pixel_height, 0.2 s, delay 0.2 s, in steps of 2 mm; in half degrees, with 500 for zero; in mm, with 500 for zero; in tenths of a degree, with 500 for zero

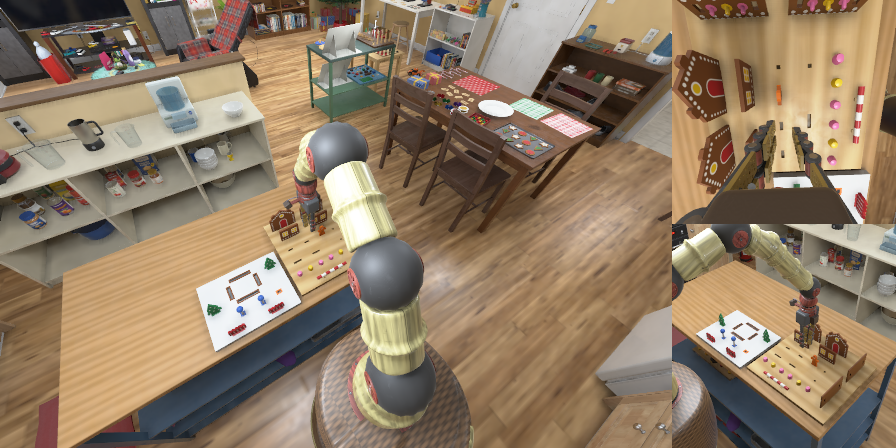R -105 854 673, -1 100 -1, 53 0 -85, 26. Base. Camera 1846, 0 78 62, 100 0 0

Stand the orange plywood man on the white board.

R320220486501500499500 B500500500
